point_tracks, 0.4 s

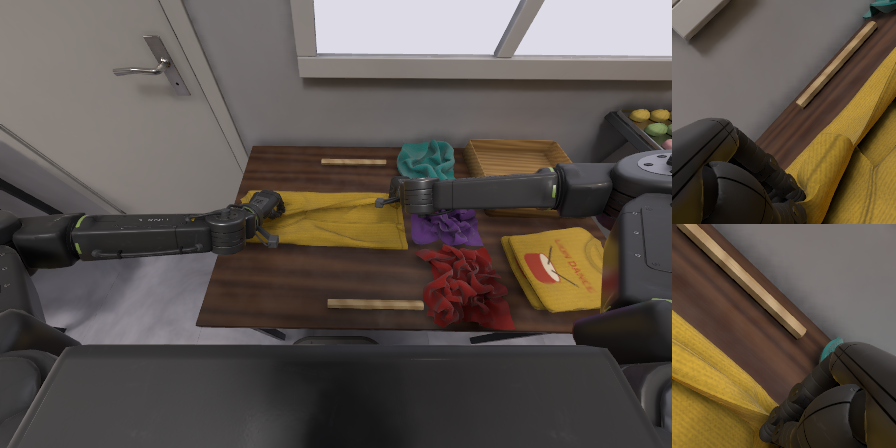R 165 -71 653, 1 43 90, 3 -90 43, 0, tips 11 40 103, 17 36 103, 2 42 107, -11 38 103, -23 39 92. L -154 -34 612, 9 23 97, -26 94 -20, 0, tips 13 -34 104, 18 -45 106, 6 -44 106, -10 -38 102, -23 -40 92. Base. Head 0 58. Camera 1310, 0 -53 -85
0: (402.3, 172.9, 0.545)
1: (391.7, 201.8, 0.649)
2: (391.2, 195.9, 0.657)
3: (0.011, 0.040, 0.103)
4: (0.017, 0.036, 0.103)
5: (0.002, 0.042, 0.107)
6: (-0.011, 0.038, 0.103)
7: (-0.023, 0.039, 0.092)
10: (260.7, 195.2, 0.495)
11: (277.5, 213.9, 0.610)
12: (279.8, 207.1, 0.614)
13: (0.013, -0.034, 0.104)
14: (0.018, -0.045, 0.106)
15: (0.006, -0.044, 0.106)
16: (-0.010, -0.038, 0.102)
17: (-0.023, -0.040, 0.092)
base: (0.000, 0.000, 0.000)
head: (0.002, 1.011)

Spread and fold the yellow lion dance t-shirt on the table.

0: (401.9, 174.8, 0.547)
1: (391.4, 203.2, 0.652)
2: (390.9, 197.3, 0.660)
3: (0.017, 0.069, 0.085)
4: (0.015, 0.020, 0.094)
5: (0.005, 0.028, 0.099)
6: (-0.011, 0.039, 0.103)
10: (261.6, 199.9, 0.503)
11: (278.1, 217.4, 0.618)
12: (280.4, 210.7, 0.622)
13: (0.017, -0.067, 0.084)
14: (0.015, -0.023, 0.095)
15: (0.004, -0.033, 0.100)
16: (-0.010, -0.039, 0.102)
17: (-0.023, -0.040, 0.091)
head: (0.003, 1.010)
